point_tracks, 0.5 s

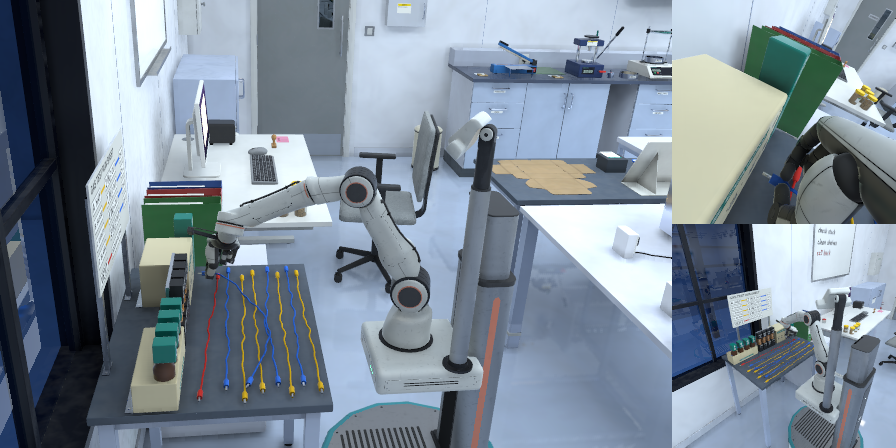R -426 172 2238, -26 90 36, -14 -40 91, 0, tips 26 52 154, 26 79 156, 9 65 87, -15 62 78, -32 60 71. Base. Camera 1109, 4 -92 -40
0: (214.8, 242.6, 2.196)
1: (207.7, 275.8, 2.229)
2: (207.9, 273.0, 2.247)
3: (0.026, 0.052, 0.154)
4: (0.026, 0.079, 0.156)
5: (0.009, 0.065, 0.087)
6: (-0.015, 0.062, 0.078)
7: (-0.032, 0.060, 0.071)
base: (0.000, 0.000, 0.000)

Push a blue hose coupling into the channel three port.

0: (207.6, 242.4, 2.192)
1: (201.2, 275.7, 2.227)
2: (201.4, 272.9, 2.245)
3: (0.028, 0.064, 0.148)
4: (0.028, 0.069, 0.151)
5: (0.009, 0.064, 0.088)
7: (-0.031, 0.060, 0.072)
